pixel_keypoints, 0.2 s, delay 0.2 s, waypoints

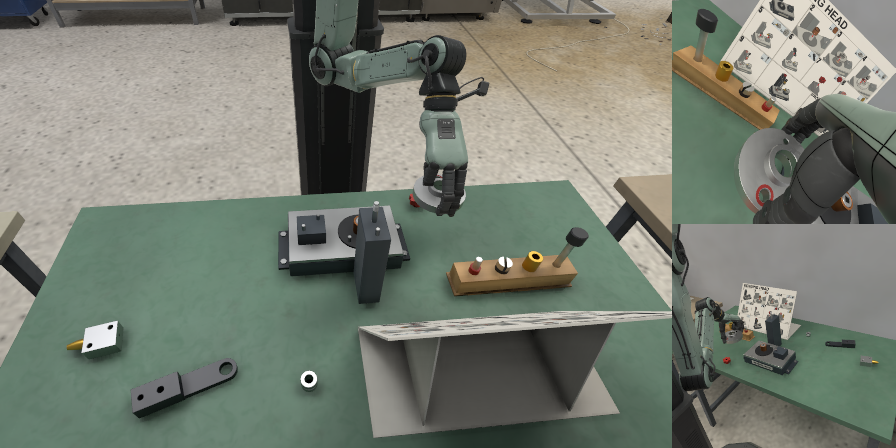R 224 -77 816, -4 67 74, 6 74 -67, 104, tips 19 -4 149, 31 119 150, 8 118 150, -14 52 67. Base. Camera 677, 2 -68 -73

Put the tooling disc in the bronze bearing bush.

R574384458570430457554479472t501547498i498477503m500478499r500500500
